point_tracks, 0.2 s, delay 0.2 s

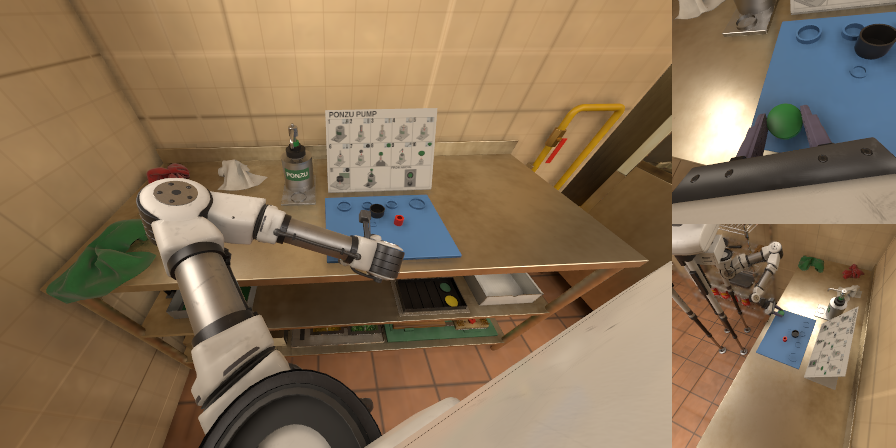R 31 58 655, -29 -6 96, 93 -26 27, 46. Base. Head -24 44. Camera 1419, 0 -72 -70
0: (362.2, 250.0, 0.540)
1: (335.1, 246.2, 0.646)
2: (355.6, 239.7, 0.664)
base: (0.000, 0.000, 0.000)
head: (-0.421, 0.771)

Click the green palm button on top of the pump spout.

0: (353.4, 220.8, 0.524)
1: (329.6, 220.8, 0.633)
2: (348.3, 216.2, 0.647)
head: (-0.423, 0.771)
